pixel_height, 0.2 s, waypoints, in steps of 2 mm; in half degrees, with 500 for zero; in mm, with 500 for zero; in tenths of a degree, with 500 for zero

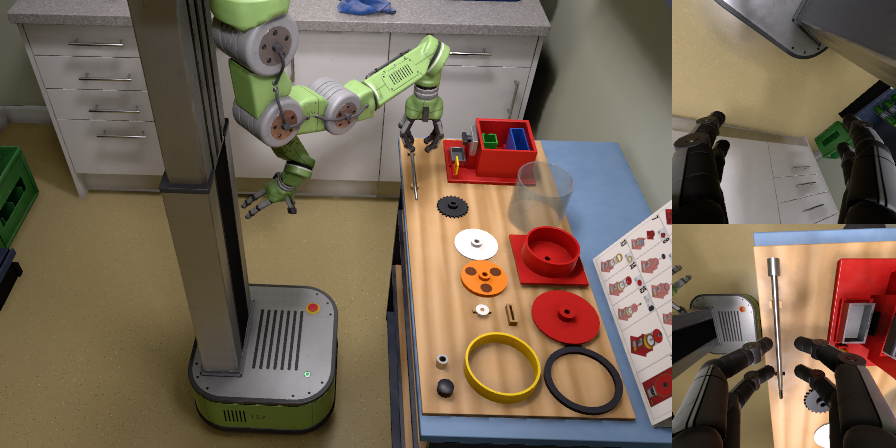R 230 995 1320, 1 100 0, 100 -1 -3, 23, tips 19 -20 146, 18 20 146, -18 20 146, -18 -19 146. L -196 1348 1454, -43 87 26, -82 -25 -51, 126, tips 18 74 147, 18 -74 147, -18 -74 147, -18 74 147. Base. Camera 1939, 1 70 71, 100 -1 0

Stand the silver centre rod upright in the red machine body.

R418144470500500501501t500500500i500500500m500500500r500500500 L267206295 B500500500
